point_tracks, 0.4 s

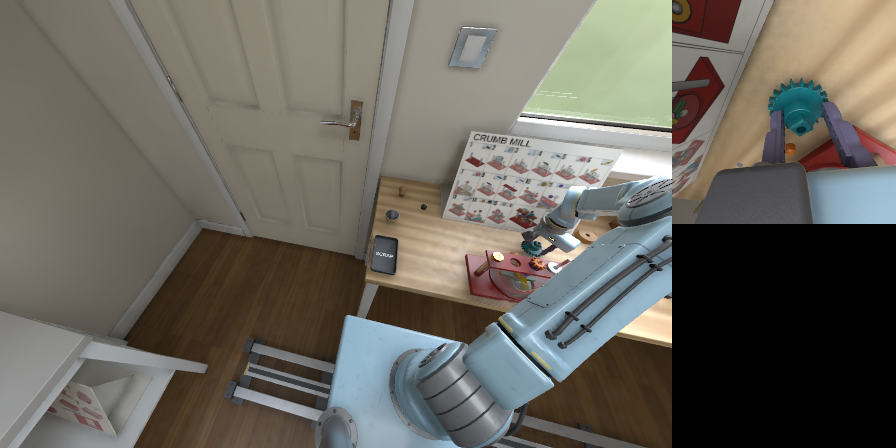R 652 60 746, 0 60 80, 54 67 -50, 39. Base. Camera 660, 0 -60 -80
0: (559.6, 219.0, 0.650)
1: (522.1, 234.7, 0.761)
2: (539.5, 247.4, 0.732)
base: (0.000, 0.000, 0.000)

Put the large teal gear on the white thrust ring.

0: (559.6, 219.1, 0.650)
1: (527.7, 238.9, 0.751)
2: (533.6, 243.2, 0.741)
